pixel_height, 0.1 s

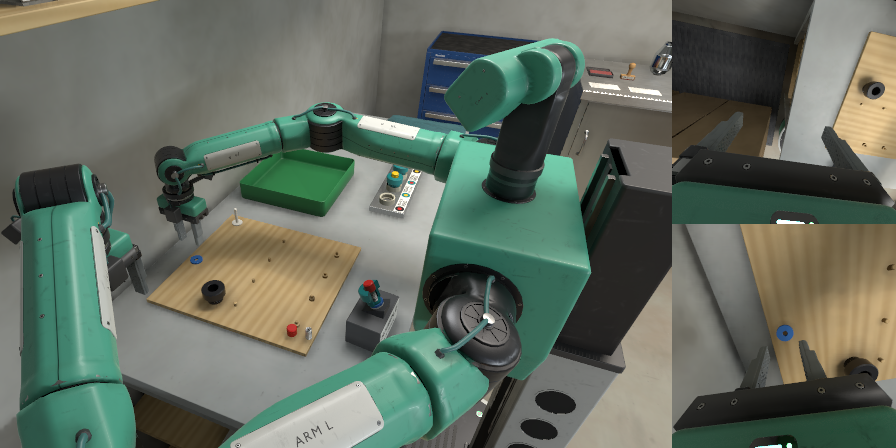R -359 676 834, 1 100 0, 92 -1 -38, 41. L -325 489 419, -1 100 0, 35 0 94, 110. Camera 767, 1 60 80, 100 -2 0

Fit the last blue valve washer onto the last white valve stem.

R193247056500500500500 L111312278
